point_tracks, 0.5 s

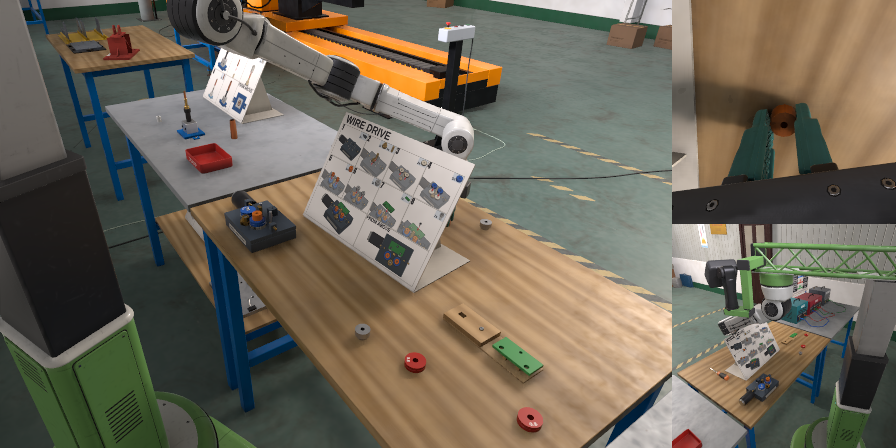R 292 -15 1316, -1 85 53, 50 -45 74, 23. Base. Camera 695, 0 -85 -52
0: (451.3, 176.7, 1.252)
1: (442.5, 221.1, 1.300)
2: (448.0, 213.8, 1.332)
base: (0.000, 0.000, 0.000)

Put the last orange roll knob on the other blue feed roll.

0: (451.6, 160.0, 1.236)
1: (445.3, 203.8, 1.291)
2: (445.8, 200.1, 1.308)
